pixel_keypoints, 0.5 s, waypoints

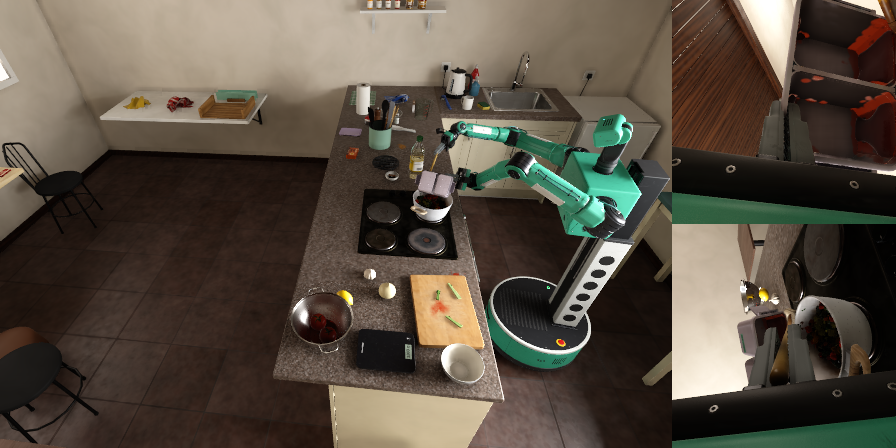R 558 -398 2029, -67 70 -22, 18 45 88, 8. L 571 -245 1863, -90 -10 -42, -21 95 22, 2. Base. Camera 1305, -3 -76 -65

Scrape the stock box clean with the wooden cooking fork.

R616389547605402538604405529 L627433500609428499610426501 B500500500
